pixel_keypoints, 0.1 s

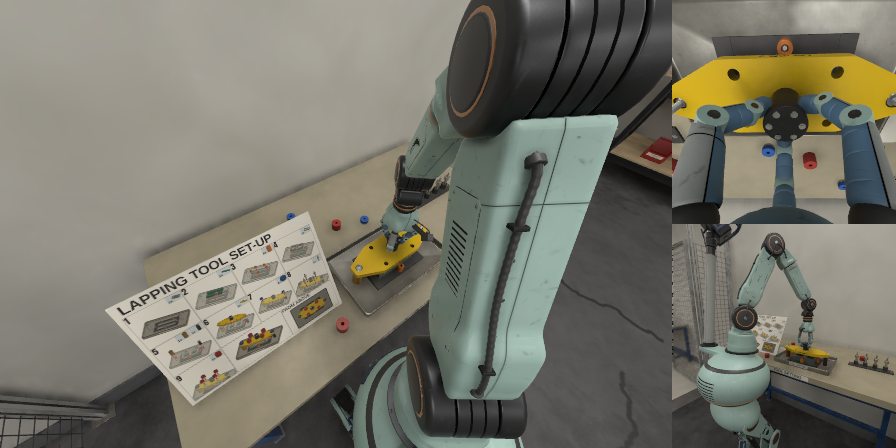R 172 49 717, 1 64 77, -100 5 -3, 29, tips 0 -21 146, 21 12 146, -18 11 146. Base. Camera 694, 0 -64 -77

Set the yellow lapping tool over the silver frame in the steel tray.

R565483499563522499549524500t500498500i501501500m499500500 B500500500
